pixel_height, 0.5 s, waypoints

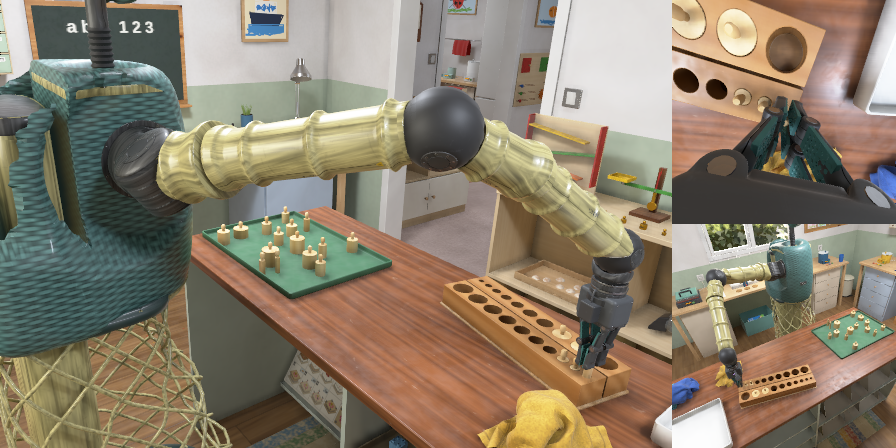R 528 622 932, -1 100 0, 42 0 -91, 5. Base. Camera 727, 1 36 93, 100 -3 0

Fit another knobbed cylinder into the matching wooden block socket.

R589361093500499500495 B500500500
